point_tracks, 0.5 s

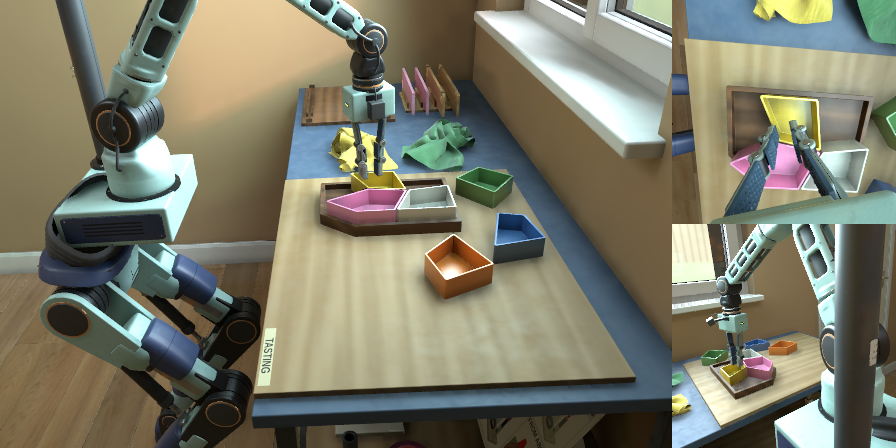R 76 -125 1307, 6 85 52, 94 -23 26, 22. Base. Camera 642, -5 -87 -49
0: (368.0, 114.5, 1.244)
1: (360.8, 168.1, 1.301)
2: (378.5, 164.3, 1.312)
base: (0.000, 0.000, 0.000)

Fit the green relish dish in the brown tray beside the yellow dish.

0: (410.2, 112.0, 1.250)
1: (401.2, 160.4, 1.327)
2: (420.2, 160.4, 1.320)
